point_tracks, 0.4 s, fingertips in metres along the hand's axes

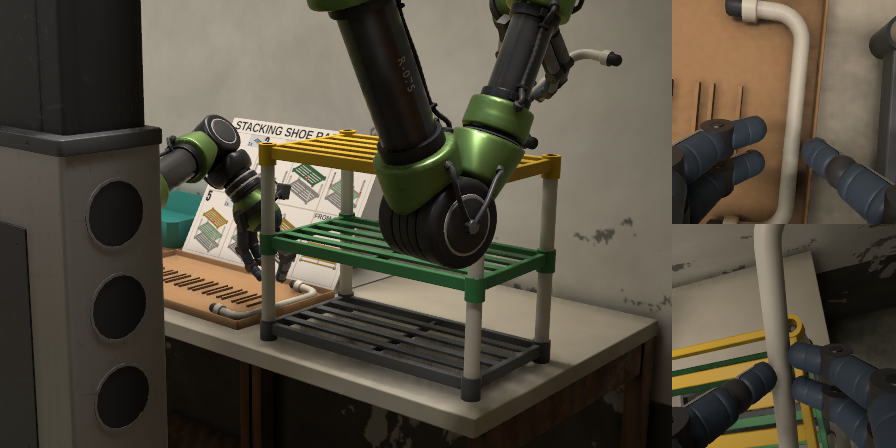R 270 -186 1406, 28 69 67, 70 33 -63, 6, tips 0 -13 144, 12 11 145, -12 11 145. L -107 78 1747, 19 86 47, 75 18 -63, 21, tips 0 20 146, 12 -19 146, -12 -19 147. Base. Camera 541, 1 -97 -22
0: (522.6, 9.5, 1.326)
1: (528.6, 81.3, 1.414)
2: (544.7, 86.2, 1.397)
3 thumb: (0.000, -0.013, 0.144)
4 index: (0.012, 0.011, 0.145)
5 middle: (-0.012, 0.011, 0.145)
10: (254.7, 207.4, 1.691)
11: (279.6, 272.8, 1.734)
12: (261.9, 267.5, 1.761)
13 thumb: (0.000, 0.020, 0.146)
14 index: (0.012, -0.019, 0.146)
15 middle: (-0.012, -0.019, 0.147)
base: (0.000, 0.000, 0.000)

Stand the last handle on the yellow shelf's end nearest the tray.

0: (522.6, 9.5, 1.326)
1: (530.5, 81.8, 1.412)
2: (542.7, 85.6, 1.400)
3 thumb: (0.000, 0.014, 0.129)
4 index: (0.012, -0.015, 0.130)
5 middle: (-0.012, -0.015, 0.131)
10: (269.3, 208.8, 1.716)
11: (283.7, 279.2, 1.744)
12: (266.0, 273.7, 1.770)
14 index: (0.012, -0.019, 0.147)
15 middle: (-0.012, -0.018, 0.146)
